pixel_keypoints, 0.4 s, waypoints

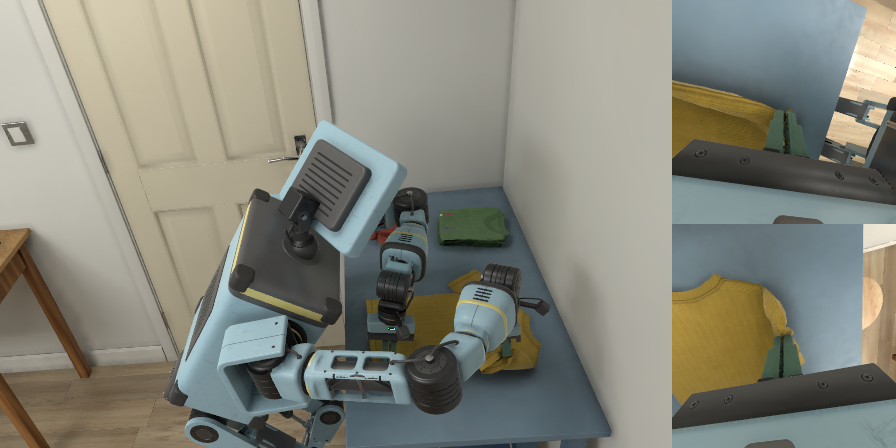R 403 297 1351, 19 84 51, -2 53 -85, 2. L 129 340 1416, -4 93 36, -100 -3 -2, 4. Base. Camera 1157, -11 -81 -57

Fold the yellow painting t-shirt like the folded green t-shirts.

R660606522663662515665668520 L554625519544691508556692509 B500500500
